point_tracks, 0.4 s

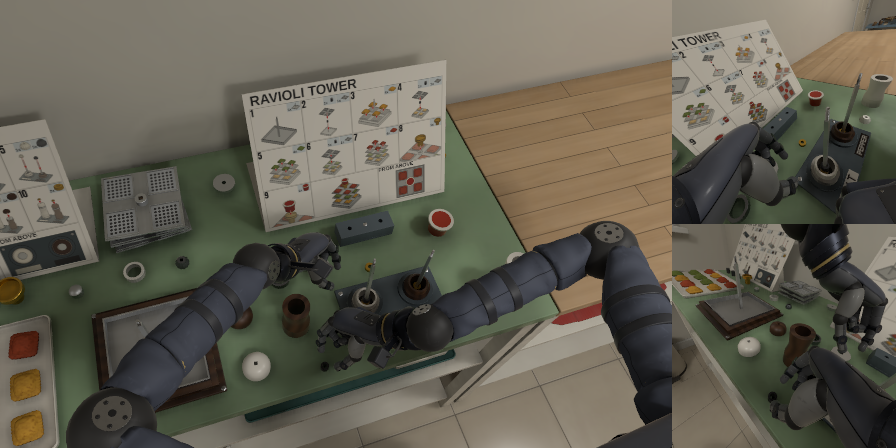R -9 241 992, -39 72 57, -69 -64 33, 16, tips 15 25 124, 16 68 125, 7 43 75, -10 40 66, -22 39 60. L -6 95 1025, 38 58 72, -29 81 -51, 16, tips 15 -25 124, 15 -69 126, 6 -44 74, -10 -40 66, -22 -39 60. Base. Camera 1015, 7 -52 -85
0: (357.1, 313.8, 0.923)
1: (336.6, 361.7, 0.986)
2: (323.2, 347.5, 0.998)
3: (0.015, 0.025, 0.124)
4: (0.016, 0.068, 0.125)
5: (0.007, 0.043, 0.075)
6: (-0.010, 0.040, 0.066)
7: (-0.022, 0.039, 0.060)
10: (305.1, 237.3, 0.939)
11: (328.9, 281.4, 1.016)
12: (334.5, 265.0, 1.034)
13: (0.015, -0.025, 0.124)
14: (0.015, -0.069, 0.126)
15: (0.006, -0.044, 0.074)
16: (-0.010, -0.040, 0.066)
17: (-0.022, -0.039, 0.060)
base: (0.000, 0.000, 0.000)

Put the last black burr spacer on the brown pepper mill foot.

0: (350.6, 323.4, 0.943)
1: (330.8, 369.6, 1.006)
2: (317.8, 355.7, 1.018)
3: (0.015, 0.026, 0.124)
4: (0.015, 0.068, 0.125)
5: (0.006, 0.043, 0.075)
6: (-0.010, 0.041, 0.066)
7: (-0.021, 0.039, 0.059)
10: (305.0, 237.3, 0.939)
11: (328.8, 281.2, 1.016)
12: (334.3, 265.1, 1.034)
16: (-0.010, -0.041, 0.065)
17: (-0.021, -0.039, 0.059)
